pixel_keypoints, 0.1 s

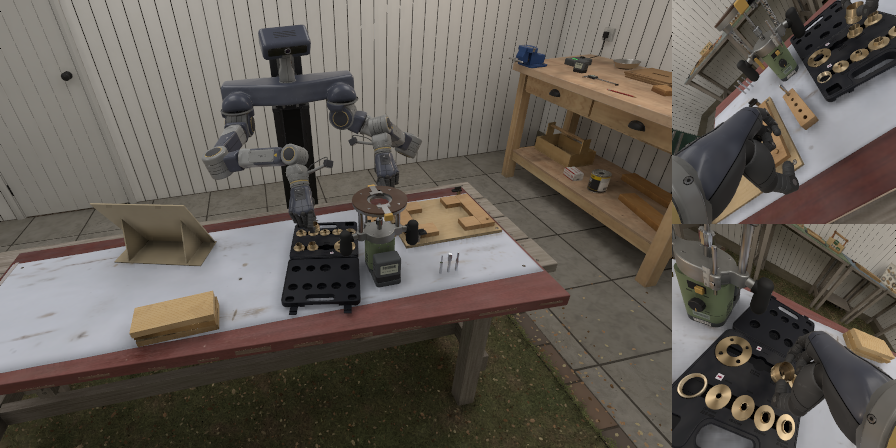R -69 15 1252, 23 83 51, -2 52 -85, 14, tips 16 26 107, 17 66 108, 7 45 63, -10 43 56, -22 41 51. L 163 -111 1418, 5 84 54, -12 -53 84, 28, tips 16 -17 106, 16 -77 107, 6 -44 74, -10 -41 66, -21 -40 59. Base. Camera 774, -6 -83 -55

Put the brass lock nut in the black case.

R476466490488512485487518495t500508497i502489495m500500500r500500500l500500500 L547403507545444510548455504t500500500i500500500m500500499r500500500l500500500 B500500500
